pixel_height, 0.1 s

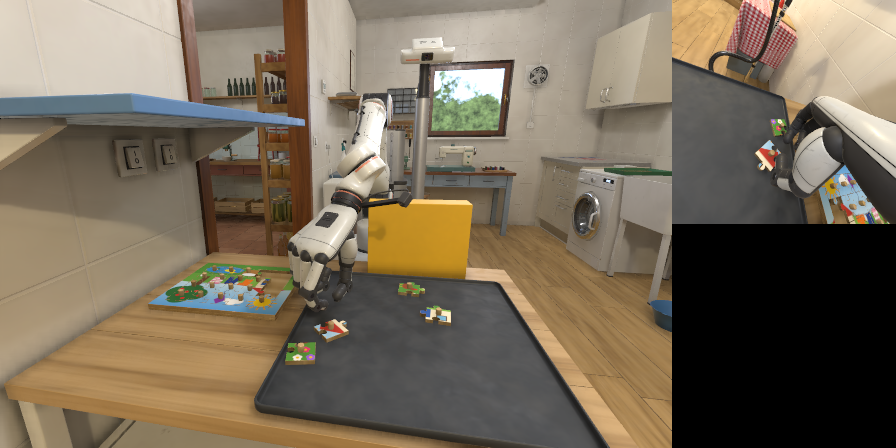R -16 319 577, -2 100 -4, -61 -5 -79, 10, tips 24 44 154, 25 90 157, 9 62 105, -14 57 93, -30 56 84. Base. Camera 377, 0 26 97, 100 1 0

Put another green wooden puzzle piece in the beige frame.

R328304058501527501499t500500500i500500500m500500500r500500500l500500500 B500500500
